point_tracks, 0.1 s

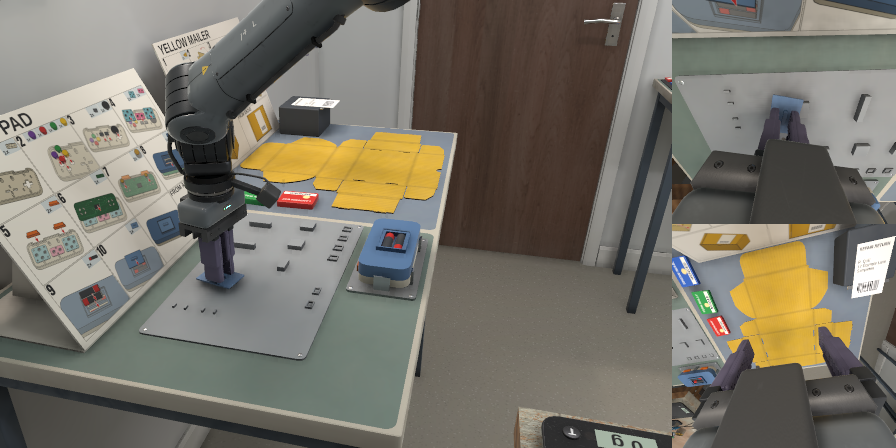R -60 -387 1241, 0 89 45, 24 -44 87, 94. L -174 67 856, 0 89 45, 44 -41 80, 15. Base. Camera 470, 0 -89 -45
0: (306.4, -15.1, 1.187)
1: (299.9, 49.2, 1.192)
2: (314.5, 40.5, 1.291)
10: (210.6, 194.7, 0.802)
11: (225.5, 262.6, 0.870)
12: (211.3, 273.6, 0.842)
base: (0.000, 0.000, 0.000)

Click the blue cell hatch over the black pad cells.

0: (306.3, -15.1, 1.187)
1: (299.8, 49.2, 1.192)
2: (314.4, 40.5, 1.291)
10: (210.6, 194.6, 0.801)
11: (224.2, 263.5, 0.867)
12: (212.5, 272.6, 0.844)
